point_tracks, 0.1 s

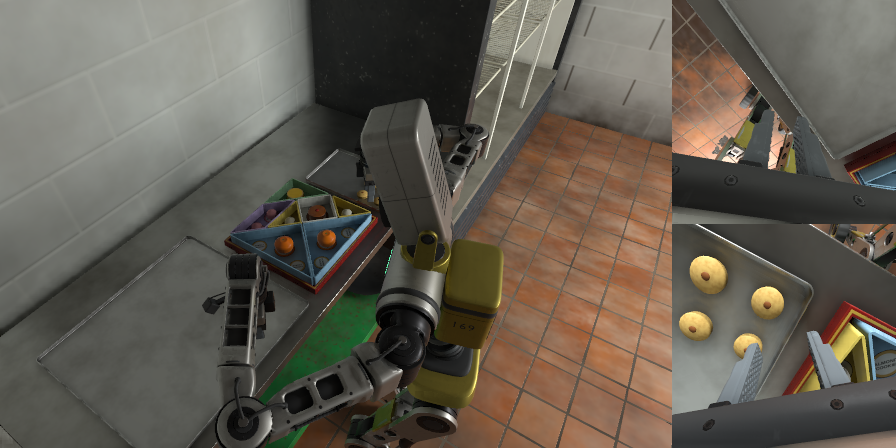R 107 -102 1479, 1 71 70, 9 70 -71, 48. L -175 237 1042, 2 71 70, -14 -70 70, 22. Base. Camera 1031, -1 -71 -70
0: (369.9, 161.5, 1.394)
1: (366.8, 184.7, 1.503)
2: (369.8, 198.3, 1.455)
10: (250.5, 295.8, 0.958)
11: (258.1, 319.5, 1.057)
12: (258.6, 335.1, 1.028)
base: (0.000, 0.000, 0.000)

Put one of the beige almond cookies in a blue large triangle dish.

0: (379.1, 162.9, 1.411)
1: (374.8, 185.7, 1.519)
2: (379.8, 199.1, 1.472)
10: (250.4, 295.8, 0.958)
11: (257.9, 319.5, 1.057)
12: (258.4, 335.2, 1.028)
